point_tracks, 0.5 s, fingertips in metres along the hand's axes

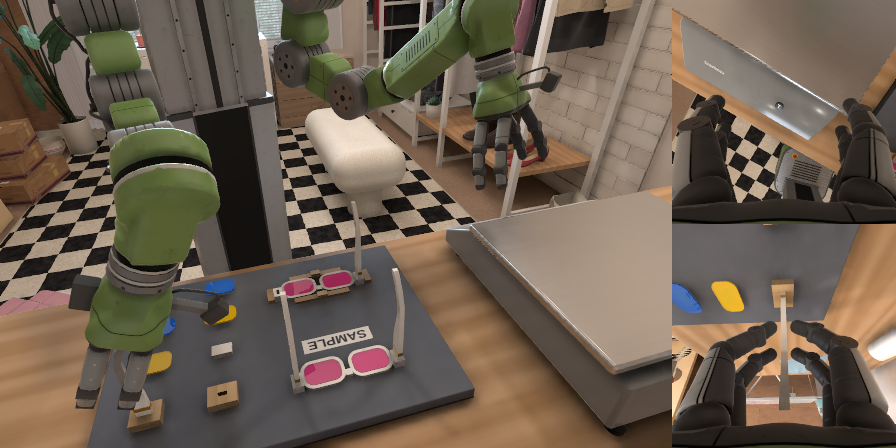R -245 172 440, -40 82 40, 25 52 -82, 14, tips 18 -15 147, 18 15 147, -18 16 147, -18 -17 146. L 298 -98 677, 30 91 30, -72 42 -56, 126, tips 18 74 147, 18 -74 147, -18 -74 147, -18 74 147. Base. Camera 469, -4 -84 -55
0: (133.6, 298.1, 0.393)
1: (114.5, 367.6, 0.454)
2: (107.9, 393.6, 0.426)
3 thumb: (0.018, -0.015, 0.147)
4 index: (0.018, 0.015, 0.147)
5 middle: (-0.018, 0.016, 0.147)
6 ring: (-0.018, -0.017, 0.146)
10: (498.9, 93.4, 0.642)
11: (489.9, 180.3, 0.637)
12: (530.9, 151.0, 0.718)
13 thumb: (0.018, 0.074, 0.147)
14 index: (0.018, -0.074, 0.147)
15 middle: (-0.018, -0.074, 0.147)
16 ring: (-0.018, 0.074, 0.147)
base: (0.000, 0.000, 0.000)

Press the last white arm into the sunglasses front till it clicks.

0: (133.7, 298.3, 0.393)
1: (113.3, 372.7, 0.449)
2: (109.4, 388.0, 0.432)
3 thumb: (0.019, -0.008, 0.147)
4 index: (0.018, 0.007, 0.146)
5 middle: (-0.018, 0.006, 0.147)
6 ring: (-0.018, -0.009, 0.146)
10: (499.0, 93.5, 0.642)
11: (489.9, 180.3, 0.637)
12: (530.9, 151.1, 0.718)
